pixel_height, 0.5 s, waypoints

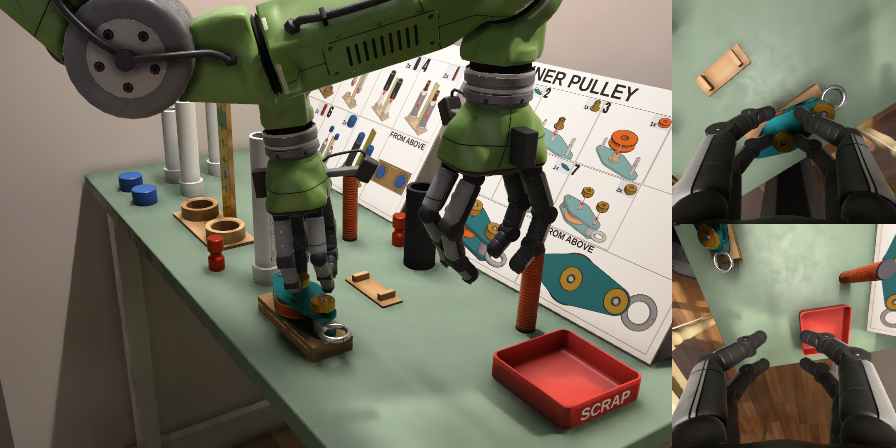R 141 295 623, 0 100 0, 92 0 38, 36, tips 19 -26 147, 18 26 147, -18 26 146, -18 -26 147. L -26 385 759, 14 99 -2, -10 0 -99, 19, tips 18 17 147, 18 -17 146, -18 -19 147, -18 18 147. Base. Camera 455, 0 39 92, 100 0 0

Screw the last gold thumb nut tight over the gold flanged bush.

R482254160500500500500t500500500i500500500m500500500r500500500 L312273071500500500516t500508500i500492500m500510494r500492494 B500500500
